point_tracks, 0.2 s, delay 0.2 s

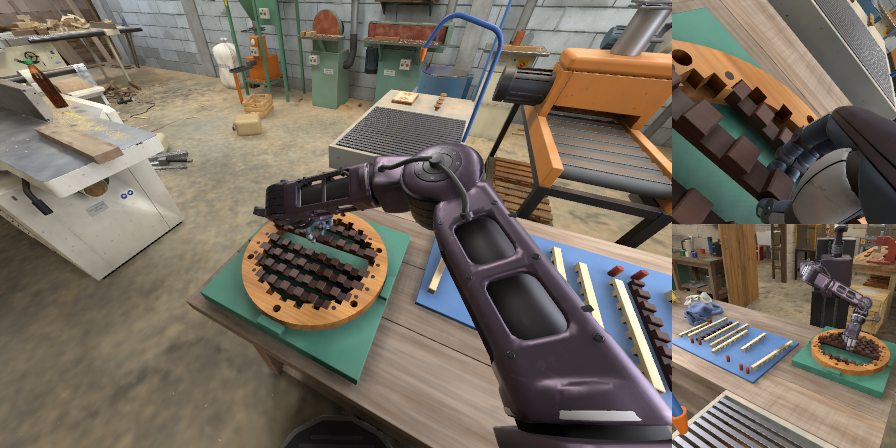R -51 29 613, 8 74 67, 43 -63 65, 16, tips 13 24 104, 20 53 105, 5 53 105, -8 36 47, -18 35 43. Base. Camera 537, 0 -71 -70
0: (308.2, 196.5, 0.533)
1: (311.9, 238.9, 0.601)
2: (318.6, 229.7, 0.625)
3: (0.013, 0.024, 0.104)
4: (0.020, 0.053, 0.105)
5: (0.005, 0.053, 0.105)
6: (-0.008, 0.036, 0.047)
7: (-0.018, 0.035, 0.043)
base: (0.000, 0.000, 0.000)

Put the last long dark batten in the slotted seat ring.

0: (310.3, 198.8, 0.534)
1: (313.9, 238.3, 0.609)
2: (317.8, 232.9, 0.623)
3: (0.013, 0.032, 0.102)
4: (0.020, 0.048, 0.104)
5: (0.005, 0.048, 0.102)
6: (-0.009, 0.036, 0.046)
7: (-0.018, 0.034, 0.044)
